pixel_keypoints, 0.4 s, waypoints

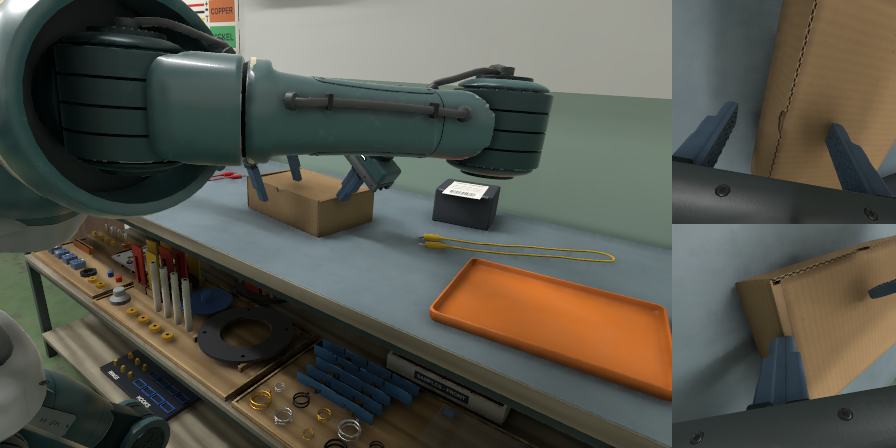R 16 -57 818, -45 60 67, -54 -77 33, 0. L -114 -80 862, 19 82 54, 69 -50 53, 80. Base. Camera 307, 4 -94 -34

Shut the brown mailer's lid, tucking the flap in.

R545365480517442482510427485 L427320484462392486424423484 B500500500
